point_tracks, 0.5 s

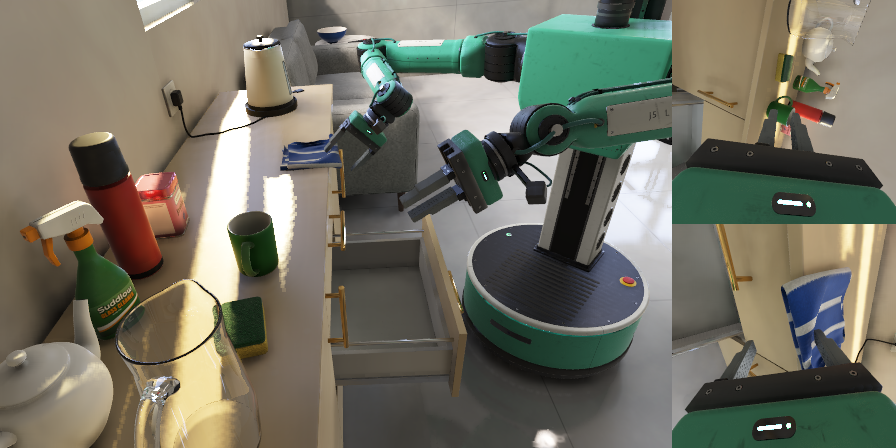R 16 -182 1210, -65 67 37, -75 -50 -43, 87. L 115 -26 655, -84 51 16, -50 -66 -55, 20. Camera 1318, -7 -82 -56
0: (370.5, 123.9, 1.166)
1: (355.0, 167.5, 1.232)
2: (325.9, 145.6, 1.187)
10: (484.7, 162.4, 0.637)
11: (406.5, 196.1, 0.644)
12: (417.6, 214.7, 0.667)

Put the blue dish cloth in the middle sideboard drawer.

0: (362.9, 115.6, 1.152)
1: (344.5, 157.6, 1.213)
2: (321.6, 140.5, 1.178)
10: (484.7, 162.2, 0.636)
11: (406.5, 195.9, 0.644)
12: (417.6, 214.4, 0.666)
